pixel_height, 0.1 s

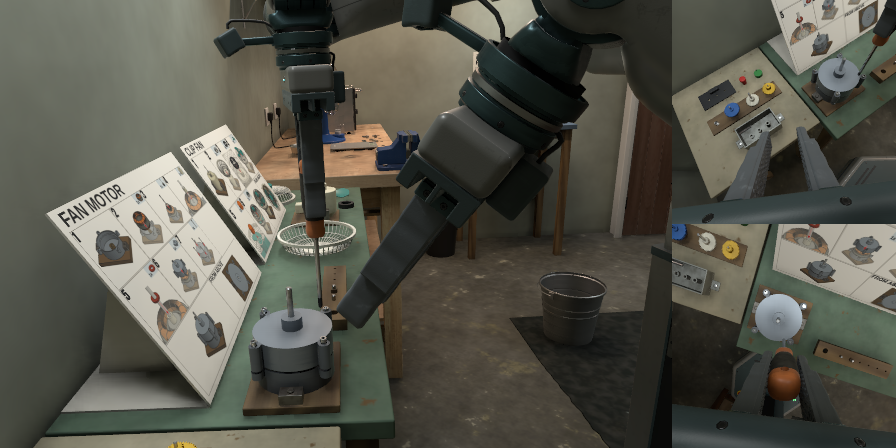R -37 162 605, 0 100 1, -18 -1 98, 32. L 17 173 358, -50 82 27, 47 0 88, 35. Base. Camera 403, -2 30 95, 100 5 0

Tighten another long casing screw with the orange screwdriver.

R304207243499428499490 L369294229 B500500500
